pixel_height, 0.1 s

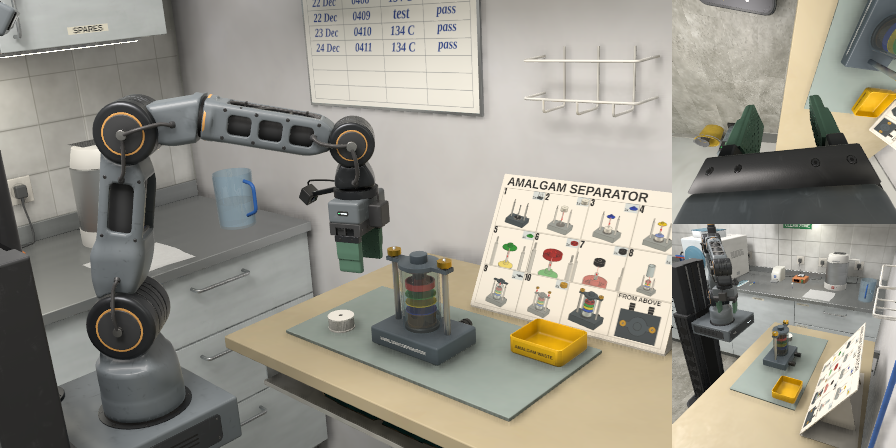R 5 413 1156, 0 100 0, 48 0 88, 58. Base. Camera 690, -3 29 96, 100 9 0

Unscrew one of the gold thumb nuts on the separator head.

R377247276500553499482
